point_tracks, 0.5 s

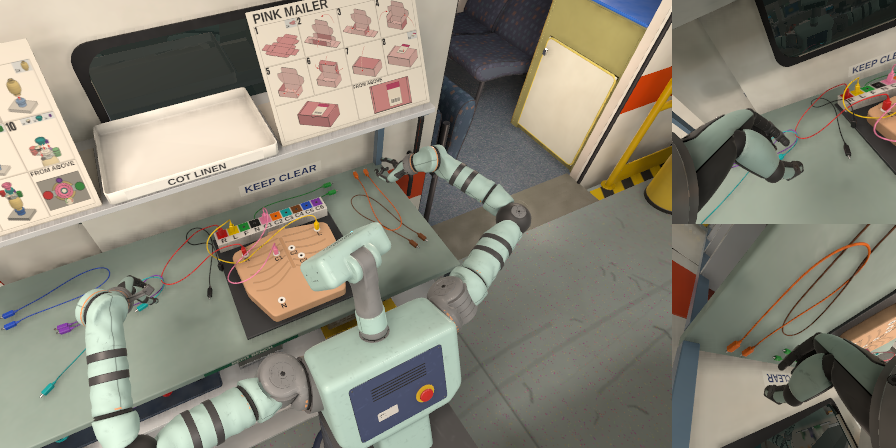R 146 -192 1450, -60 -47 64, -46 86 21, 16, tips 13 19 105, 13 59 106, 5 37 63. L -449 171 1065, 35 38 86, 62 59 -51, 16, tips 13 -19 104, 13 -59 105, 5 -37 62. Base. Camera 1096, -2 -65 -76
0: (404.8, 179.9, 1.373)
1: (381.9, 160.0, 1.446)
2: (376.7, 169.8, 1.454)
3: (0.013, 0.019, 0.105)
4: (0.013, 0.059, 0.106)
5: (0.005, 0.037, 0.063)
10: (110.8, 280.2, 0.962)
11: (152.8, 298.6, 1.056)
12: (146.8, 288.5, 1.074)
13: (0.013, -0.019, 0.104)
14: (0.013, -0.059, 0.105)
15: (0.005, -0.037, 0.062)
base: (0.000, 0.000, 0.000)

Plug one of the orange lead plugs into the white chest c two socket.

0: (391.7, 169.3, 1.372)
1: (378.1, 157.2, 1.476)
2: (370.0, 164.3, 1.473)
5: (0.005, 0.037, 0.062)
10: (110.8, 280.2, 0.962)
11: (152.8, 298.5, 1.056)
12: (146.8, 288.5, 1.074)
13: (0.013, -0.020, 0.104)
14: (0.013, -0.060, 0.105)
